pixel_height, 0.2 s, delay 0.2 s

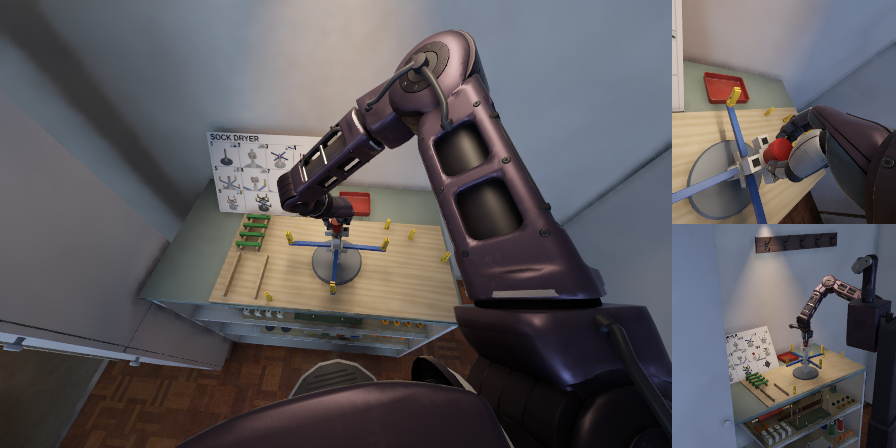R 2 473 356, 0 100 0, 84 0 54, 26, tips 12 20 104, 20 58 105, 5 59 105, -8 36 47, -18 35 43. Base. Camera 708, 0 80 60, 100 0 0

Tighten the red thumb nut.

R336222234500411501515t500492500i501508500m500506500r500499503l500499502 B500500500
